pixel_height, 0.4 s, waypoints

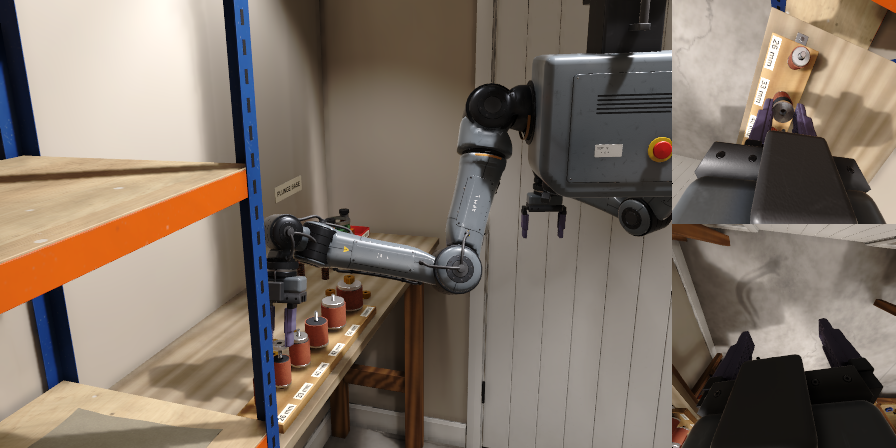R 603 563 1785, 0 100 0, 100 0 -10, 94. L -131 542 1094, -6 96 -29, -98 0 21, 31. Base. Camera 668, -1 27 96, 100 4 0

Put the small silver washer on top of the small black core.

R541232105 L279348105500500500491 B500500500
